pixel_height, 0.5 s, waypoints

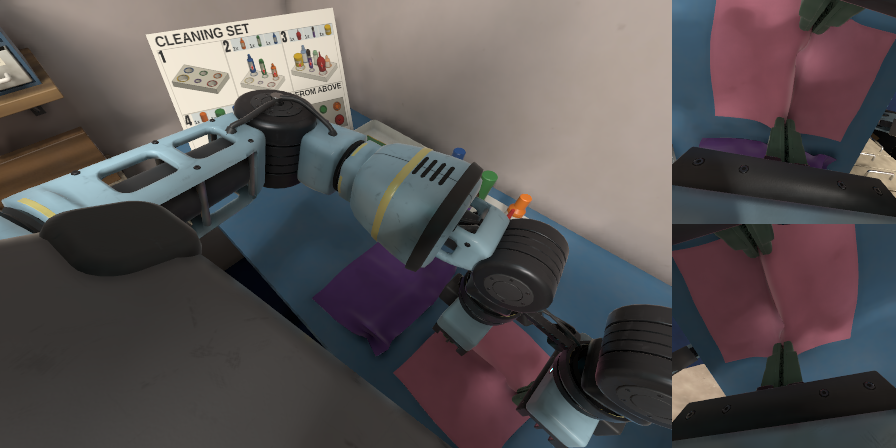R 259 462 58, 0 100 1, 76 -1 65, 2. L 184 463 148, 1 100 0, -76 0 -65, 2. Base. Head 36 52. Camera 481, 0 79 62, 100 0 0

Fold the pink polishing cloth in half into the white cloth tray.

R542392062499500500498 L463321063500499500498 B500500500 E500500
